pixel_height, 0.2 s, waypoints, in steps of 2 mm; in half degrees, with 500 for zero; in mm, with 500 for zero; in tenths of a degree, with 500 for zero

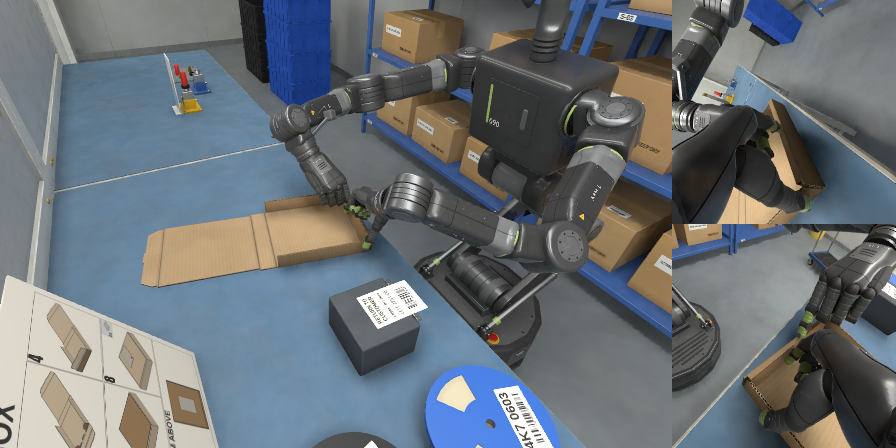R 13 554 786, 16 97 21, 65 5 -75, 46, tips 17 4 124, 12 86 125, 6 43 73, -10 40 65, -21 39 58. L 72 545 673, -33 93 12, 11 17 -98, 62, tips 15 5 124, 16 -100 126, 6 -43 74, -10 -40 65, -22 -39 59. Base. Camera 1386, 1 62 78, 100 -2 0

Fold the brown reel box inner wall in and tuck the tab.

R338199416500495498501t498500500i503503500m500500500r500500501l500500500 L361227418500499500496t500498500i499501500m500500498r500500500l500500499 B500500500
